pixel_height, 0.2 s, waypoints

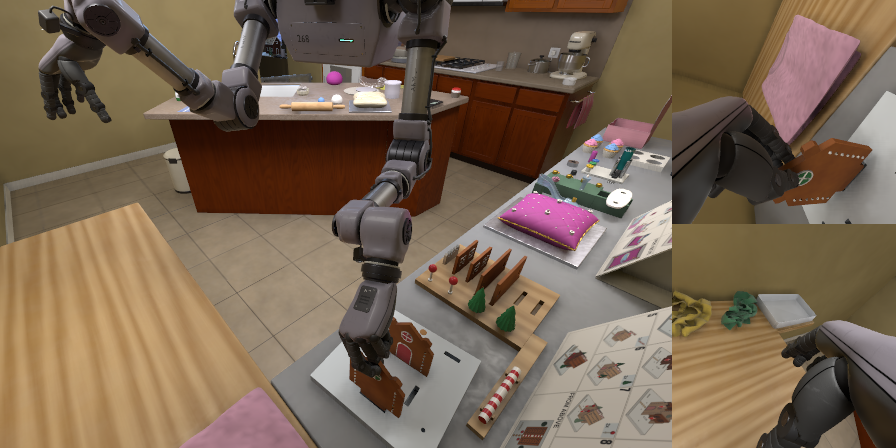R -492 172 620, -2 100 -9, -96 0 26, 96, tips 15 -12 123, 26 105 124, 5 106 125, -16 106 122, -40 102 103. L 58 492 304, 31 90 -32, 71 1 70, 2, tips 15 -38 124, 21 -55 125, 5 -54 125, -12 -42 56, -28 -40 51. Base. Camera 630, -1 57 82, 100 1 0

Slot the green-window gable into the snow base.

R079113458 L373363131501499500498t505466482i499518492m500517491r500500500l500500500 B500500500
